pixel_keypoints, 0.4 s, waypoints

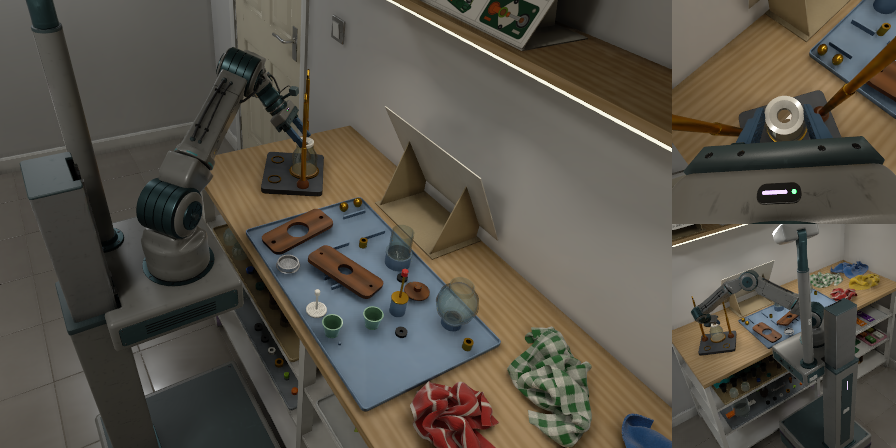R -105 -277 1731, 61 70 38, -22 60 -77, 55. Base. Camera 1024, 7 -78 -63

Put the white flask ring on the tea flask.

R443329500471360506463383494 B500500500
